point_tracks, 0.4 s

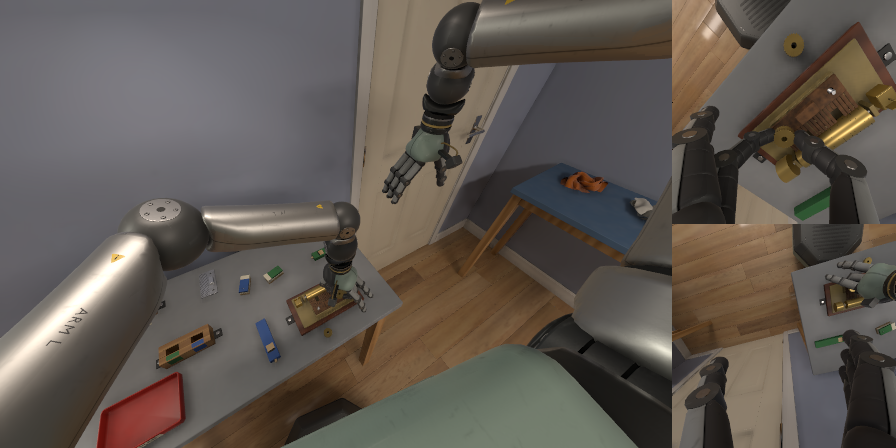R 204 -95 569, 0 70 71, -94 24 -24, 126, tips 0 -75 145, 23 74 147, 0 74 147, -23 74 147. L 11 209 673, 0 70 71, -95 -21 21, 18, tips 0 19 144, 23 -79 145, 0 -16 146, -23 -89 140. Base. Camera 691, 0 -70 -71
0: (429.7, 140.0, 0.483)
1: (439.4, 180.0, 0.586)
2: (390.1, 191.6, 0.552)
3: (0.000, -0.075, 0.145)
4: (0.023, 0.074, 0.147)
5: (0.000, 0.074, 0.147)
6: (-0.023, 0.074, 0.147)
10: (339.1, 270.5, 0.588)
11: (332.7, 290.8, 0.677)
12: (344.6, 294.4, 0.669)
13: (0.000, 0.019, 0.144)
14: (0.023, -0.079, 0.145)
15: (0.000, -0.016, 0.146)
16: (-0.023, -0.089, 0.140)
base: (0.000, 0.000, 0.000)

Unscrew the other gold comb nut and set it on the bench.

0: (429.6, 140.0, 0.484)
1: (439.4, 180.0, 0.586)
2: (390.0, 191.5, 0.552)
10: (340.9, 268.7, 0.568)
11: (336.4, 290.6, 0.655)
12: (344.0, 292.6, 0.651)
13: (0.000, 0.007, 0.140)
14: (0.023, -0.078, 0.145)
15: (0.000, 0.004, 0.138)
